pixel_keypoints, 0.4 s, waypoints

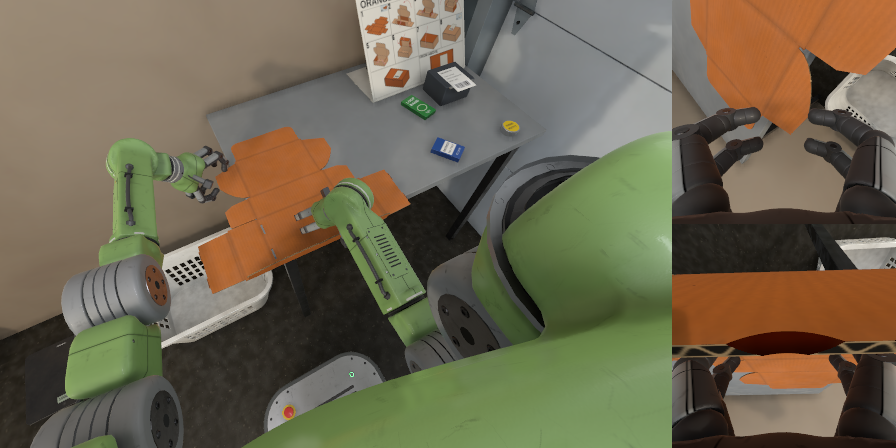R -34 -26 813, -23 5 97, -89 39 -23, 112, tips 18 -64 147, 18 64 146, -18 64 147, -18 -63 147. L -326 -127 839, 30 -2 95, -41 90 15, 46, tips 18 31 131, 18 -31 130, -18 -31 131, -18 31 130. Base. Camera 1513, 0 -51 -86

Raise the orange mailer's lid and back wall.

R496484519507477515466503518t501502500i500500501m500500500r500500500 L357438556384458548391430550t500500500i500500500m500501500r500500500 B500500500
